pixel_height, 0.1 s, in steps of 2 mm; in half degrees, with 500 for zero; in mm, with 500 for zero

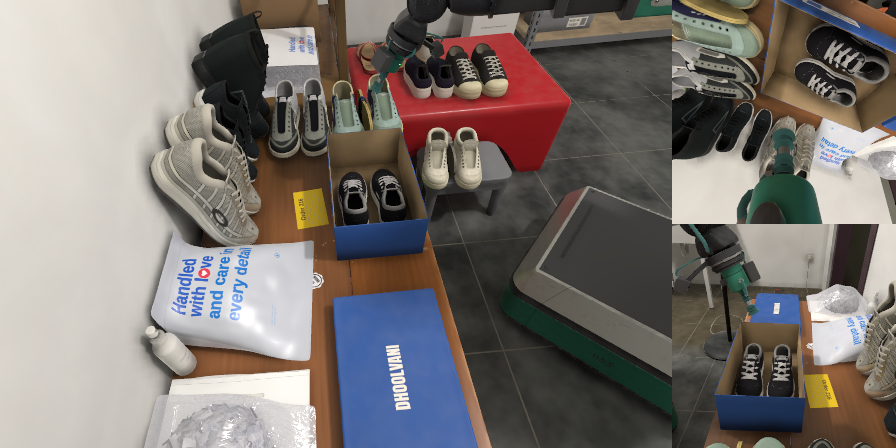R 57 409 713, -44 90 8, 52 33 -79, 40. Camera 1101, -5 76 65, 100 6 0

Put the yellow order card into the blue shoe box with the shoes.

R362099337509486509500
